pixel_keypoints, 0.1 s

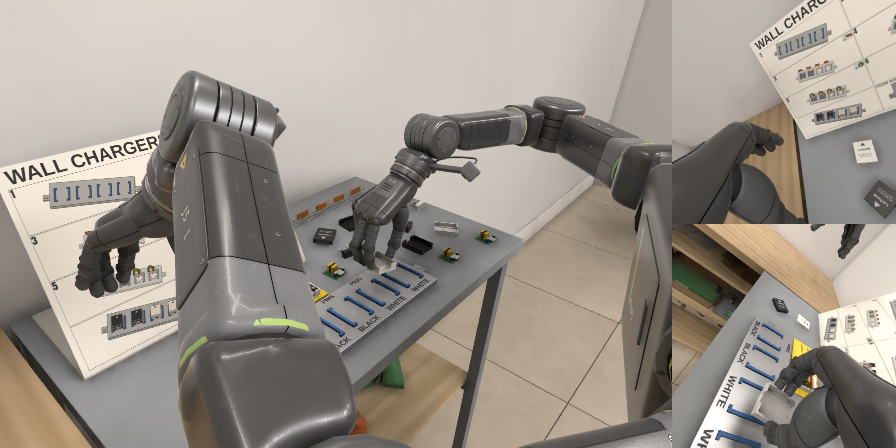R 71 56 847, -9 90 43, -77 21 -61, 35, tips 15 19 125, 23 69 125, 6 69 126, -10 42 56, -22 42 51. L -183 70 522, -3 88 48, 91 22 -36, 96, tips 15 12 123, 21 -106 124, 4 -106 125, -13 -107 122, -28 -104 102. Base. Camera 525, 3 -88 -48

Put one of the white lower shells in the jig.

R552465486550558481535570487t501513498i500494499m500494498r500500500l501499501 L307441499 B500500500
